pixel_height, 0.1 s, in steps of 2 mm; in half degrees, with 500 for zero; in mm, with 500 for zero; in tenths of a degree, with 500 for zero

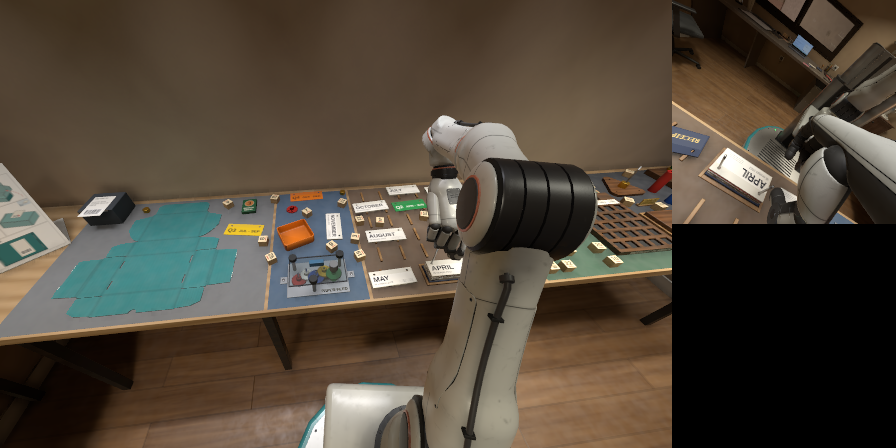R 308 535 469, 1 100 1, 11 1 -99, 34, tips 22 28 162, 22 105 163, 9 62 105, -14 57 93, -30 55 83. Base. Camera 1433, 0 69 72, 100 0 0

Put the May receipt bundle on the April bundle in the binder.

R424244449499499501500t500500500i500500500m500500500r500500501l501501501 B500500500
